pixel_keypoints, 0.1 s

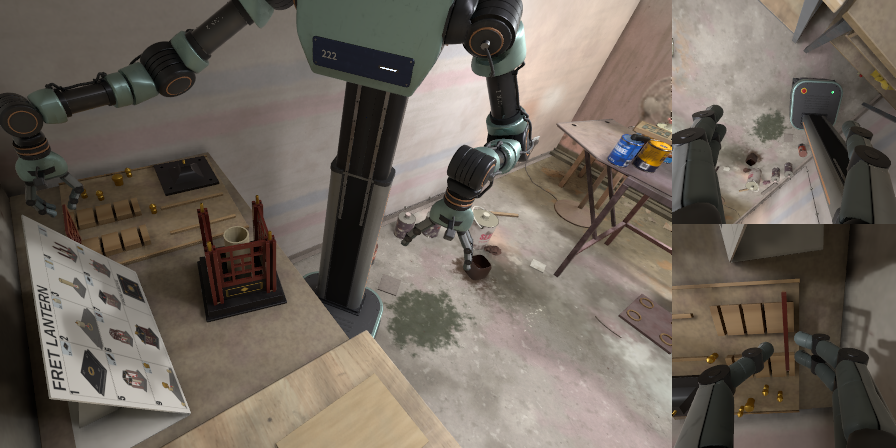R -657 -43 905, -11 73 67, -86 27 -44, 22, tips 0 -20 146, 12 19 147, -12 19 147. L 236 63 887, -11 74 67, -93 -31 19, 126, tips 0 75 145, 12 -74 147, -12 -74 147. Base. Camera 1669, 11 -74 -67

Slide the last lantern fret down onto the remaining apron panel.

R206414506236474503218479507t500502500i500498500m500498500 L615481500569524500630554500 B500500500
